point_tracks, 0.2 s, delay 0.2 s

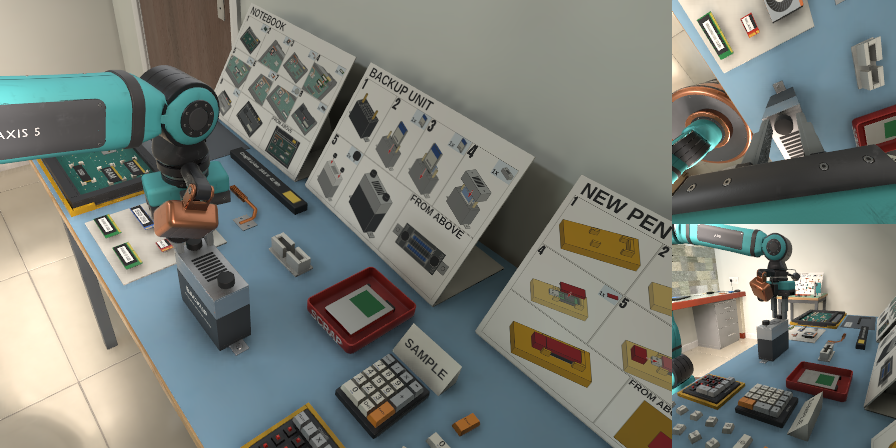R -219 25 770, -8 78 63, 88 -24 41, 34. Camera 651, 8 -77 -63
0: (184.4, 173.9, 0.695)
1: (175.1, 243.6, 0.759)
2: (210.2, 234.7, 0.781)

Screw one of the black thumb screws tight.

0: (183.7, 174.1, 0.695)
1: (188.7, 251.1, 0.749)
2: (196.6, 228.0, 0.791)
